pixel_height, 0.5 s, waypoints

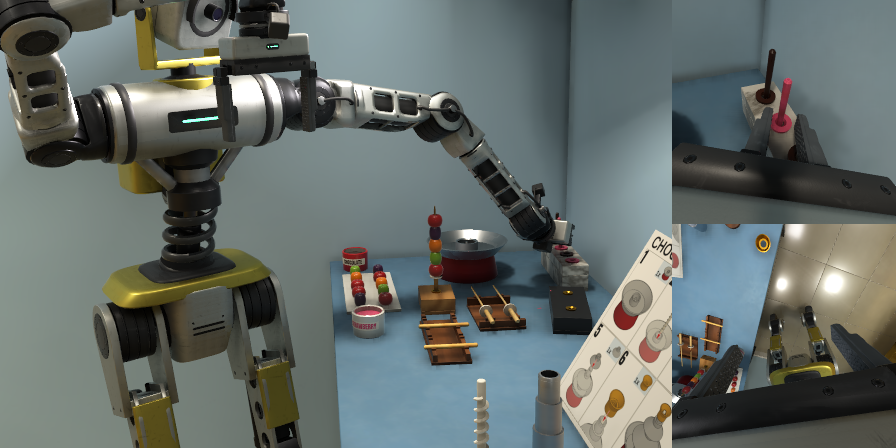R -95 128 1042, 0 100 0, -85 0 -53, 110. L 490 501 1710, 53 44 72, 80 0 -60, 28. Base. Camera 586, -1 25 97, 100 5 0

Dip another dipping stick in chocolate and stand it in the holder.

R269126458 L541238111490506534500 B500500500
